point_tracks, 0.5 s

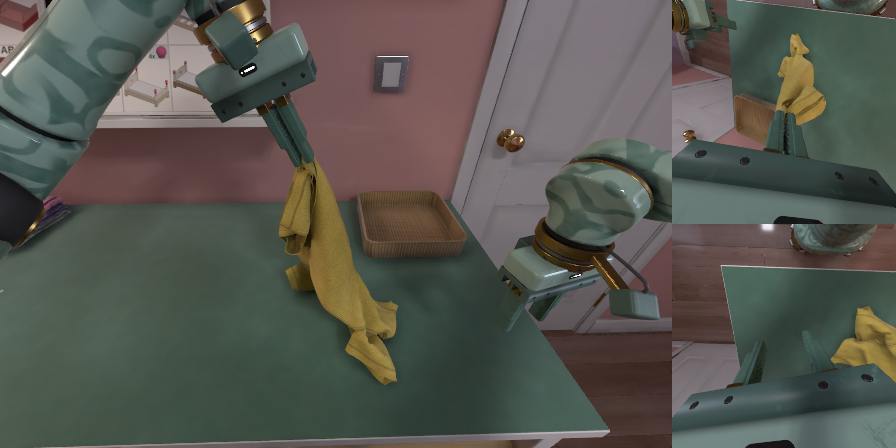R 267 132 398, 0 81 59, -96 17 -23, 51. L -44 -88 347, 38 69 62, -93 29 24, 4. Base. Head 0 36. Camera 479, 0 -81 -58
0: (561.0, 252.2, 0.327)
1: (540.7, 308.9, 0.406)
2: (501.0, 320.9, 0.390)
10: (244.6, 48.7, 0.273)
11: (291.6, 155.7, 0.350)
12: (308.7, 148.9, 0.344)
base: (0.000, 0.000, 0.000)
head: (-0.001, 0.621)

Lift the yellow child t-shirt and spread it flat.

0: (547.7, 240.0, 0.290)
1: (510.6, 286.7, 0.390)
2: (468.0, 300.6, 0.370)
10: (236.2, 52.2, 0.293)
11: (282.0, 152.2, 0.371)
12: (298.9, 145.4, 0.365)
head: (-0.001, 0.624)
